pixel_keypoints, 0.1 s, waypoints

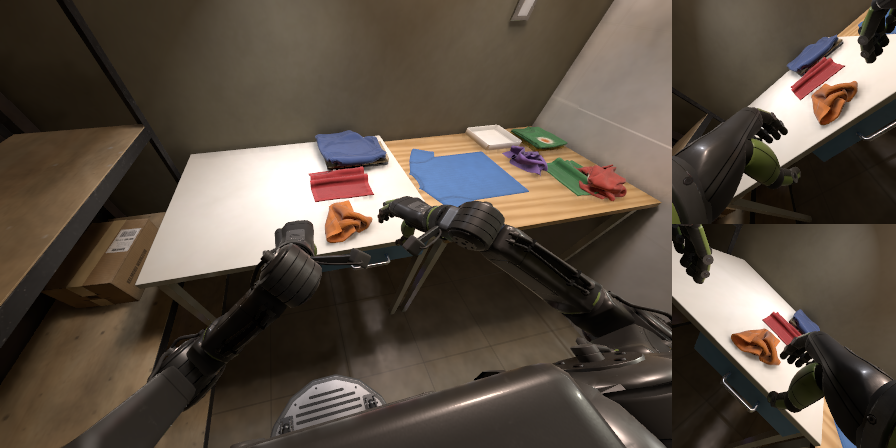R 140 15 570, -13 47 88, -46 -81 36, 55, tips 14 12 125, 21 82 126, 4 82 125, -13 83 121, -28 85 109. L -67 63 521, -3 46 89, 15 88 -45, 56, tips 15 -12 124, 21 -82 125, 4 -82 125, -13 -83 122, -28 -85 109. Base. Head -12 48. Camera 1383, 0 -67 -75

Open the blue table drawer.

R574480505561531511547496503t500500500i500500500m500499500r500499500l500500500 L465505500472563500469517500t500500500i500500500m500500500r500500500l500500500 B499500500
